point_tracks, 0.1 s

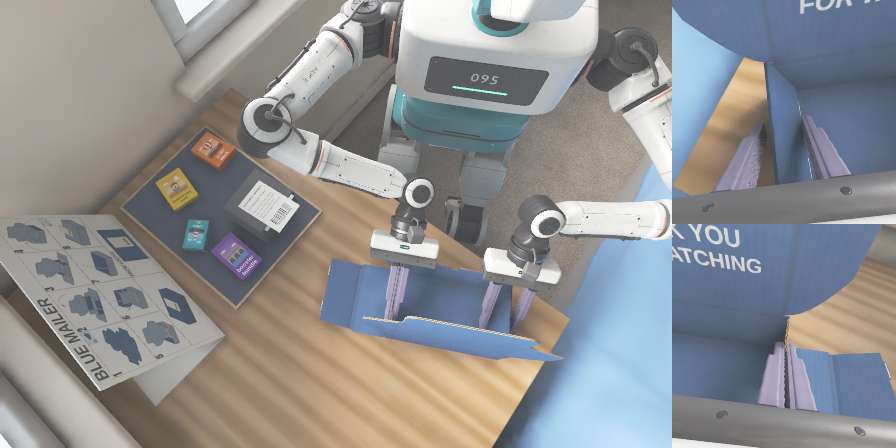R 114 184 873, -14 96 25, -98 -17 12, 2. L 333 207 877, -10 85 51, -98 -18 11, 47. Base. Camera 932, -5 -36 -93
0: (400.9, 257.7, 0.843)
1: (395.9, 313.6, 0.872)
2: (385.3, 311.5, 0.874)
10: (515.1, 277.6, 0.815)
11: (480.3, 320.1, 0.881)
12: (513.5, 326.7, 0.873)
base: (0.000, 0.000, 0.000)

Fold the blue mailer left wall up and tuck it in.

0: (400.2, 258.9, 0.847)
1: (394.5, 313.8, 0.879)
2: (384.9, 311.8, 0.881)
10: (516.4, 278.8, 0.816)
11: (489.6, 322.7, 0.880)
12: (509.4, 326.4, 0.875)
